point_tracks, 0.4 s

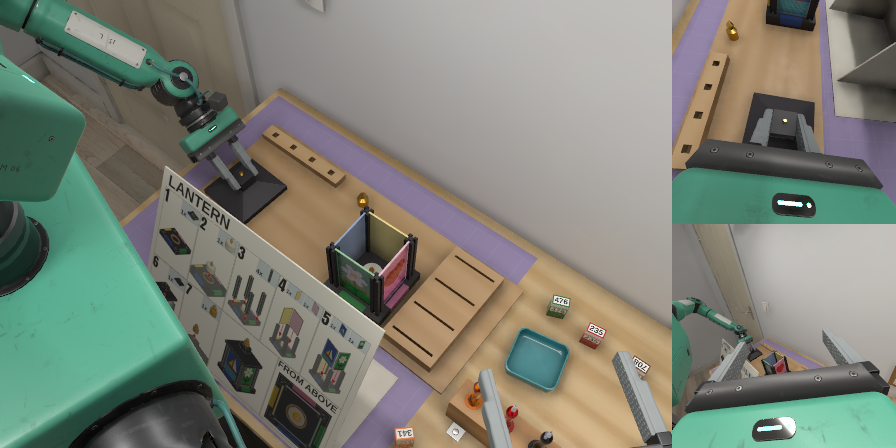R 192 133 572, -11 -79 60, 99 -13 1, 110. L -175 -89 1235, 55 78 30, -69 62 -36, 33. Camera 1035, -5 -54 -84
0: (604.6, 522.5, 0.500)
1: (481.8, 385.7, 0.572)
2: (628.9, 366.1, 0.573)
10: (203.2, 123.2, 1.199)
11: (231.2, 184.5, 1.225)
12: (252.4, 167.5, 1.245)

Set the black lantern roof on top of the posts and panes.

0: (604.4, 522.3, 0.500)
1: (481.7, 385.6, 0.572)
2: (628.8, 365.9, 0.573)
10: (203.4, 114.9, 1.171)
11: (234.2, 176.1, 1.199)
12: (251.8, 162.1, 1.215)
